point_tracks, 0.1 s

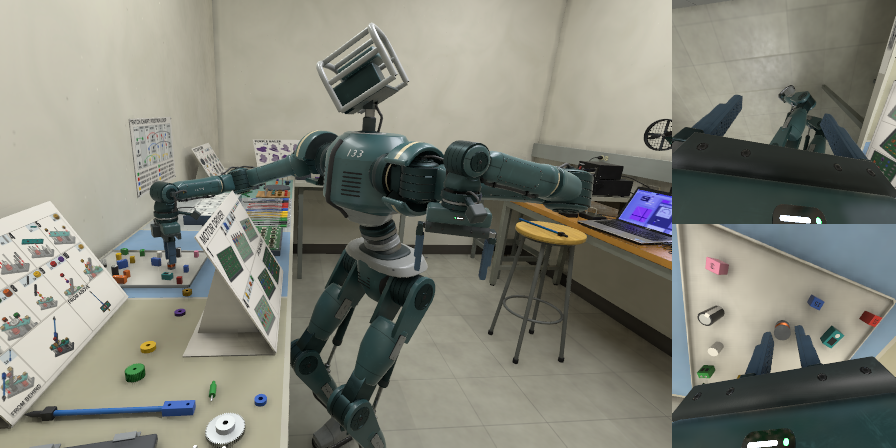R -518 105 1148, -4 95 29, 61 26 -75, 31. L 219 85 706, -5 95 29, -97 -12 21, 110. Base. Camera 500, 5 -96 -29
0: (166.1, 219.8, 1.113)
1: (167.6, 253.9, 1.167)
2: (172.0, 259.1, 1.129)
10: (458.0, 206.7, 0.670)
11: (414.4, 262.2, 0.719)
12: (484.2, 271.7, 0.692)
base: (0.000, 0.000, 0.000)

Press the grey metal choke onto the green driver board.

0: (166.2, 221.9, 1.116)
1: (167.5, 255.6, 1.171)
2: (172.0, 261.0, 1.133)
